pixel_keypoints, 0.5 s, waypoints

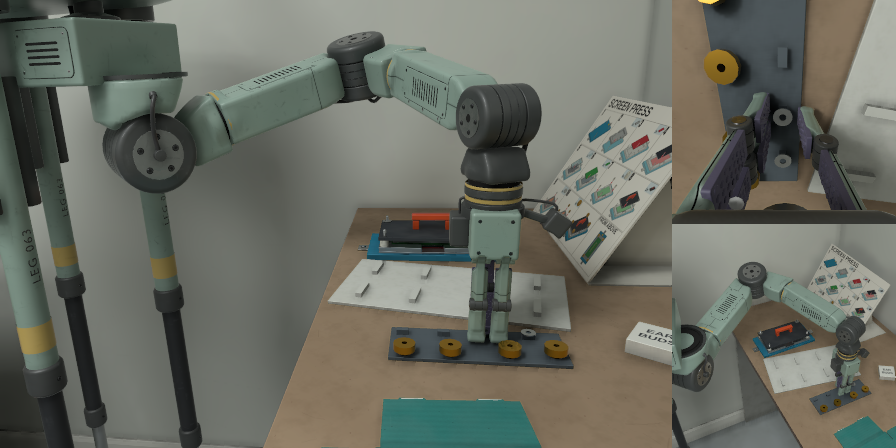R 183 118 663, 3 96 29, 16 -29 94, 25. Base. Camera 339, -4 -96 -29

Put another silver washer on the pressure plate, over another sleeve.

R653502500649650512647634489 B500500500
